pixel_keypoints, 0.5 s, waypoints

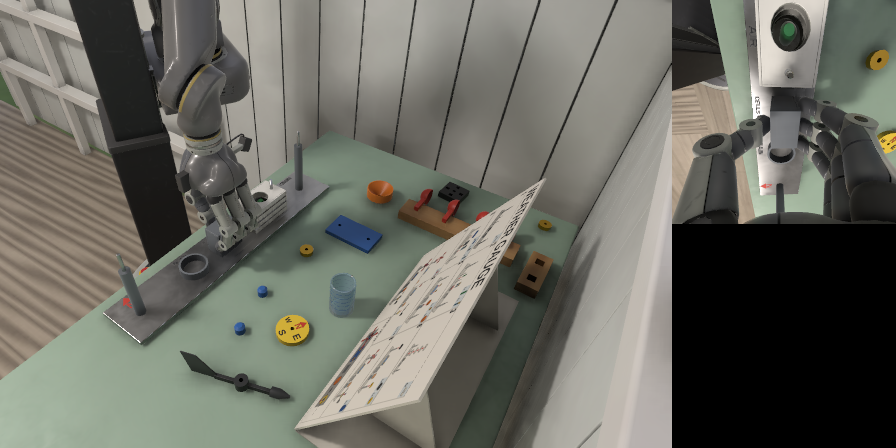R -216 6 876, 0 77 64, 81 37 -45, 32, tips 0 -28 175, 30 26 178, 0 27 178, -30 27 178. Base. Camera 665, 4 -74 -68

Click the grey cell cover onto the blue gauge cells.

R373407478373479483397498476t500493500i500506500m500505500r500505500 B500500500
